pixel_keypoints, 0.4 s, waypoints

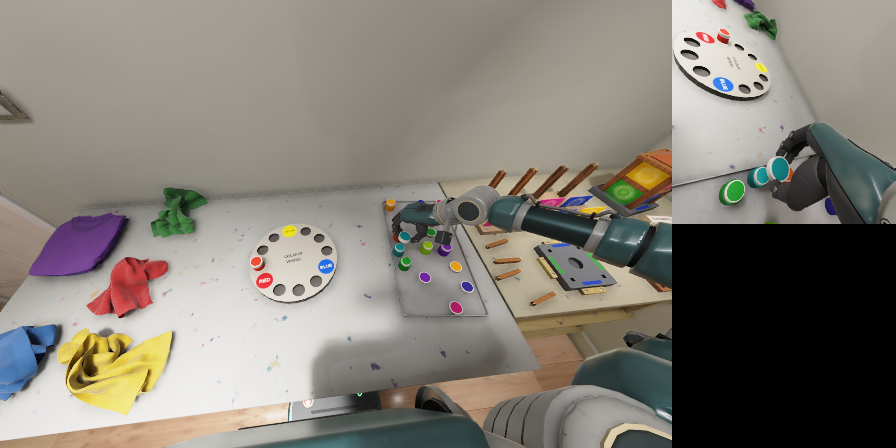R 207 34 661, 0 60 80, -77 -51 39, 29, tips 14 25 124, 24 69 125, 6 68 125, -10 42 56, -22 42 51. Base. Camera 654, 0 -61 -79

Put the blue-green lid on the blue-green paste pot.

R580475503574519508563510499t501513497i498492498m500494498r500502499l500500500 B500500500
